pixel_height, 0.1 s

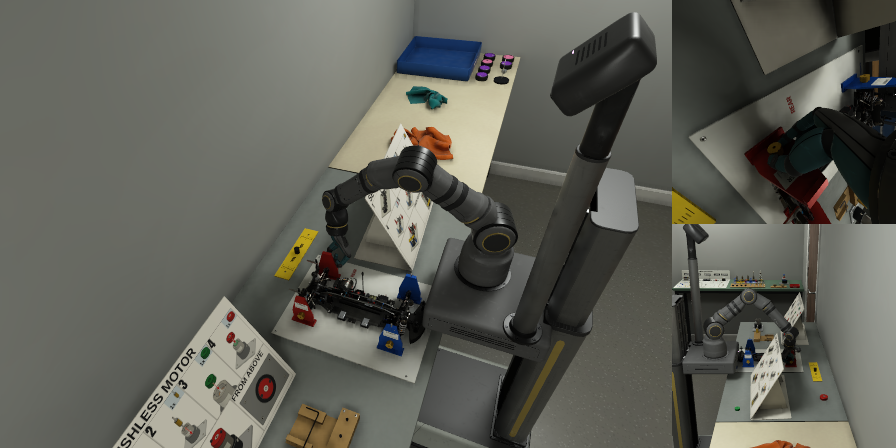R -79 1017 909, -60 77 -21, 78 52 -33, 5, tips 13 26 104, 13 53 105, 5 36 60. Base. Camera 1066, -4 68 73, 100 6 0

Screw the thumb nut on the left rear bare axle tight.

R330263048499500495495t503522492i503480492m500500497 B500500500
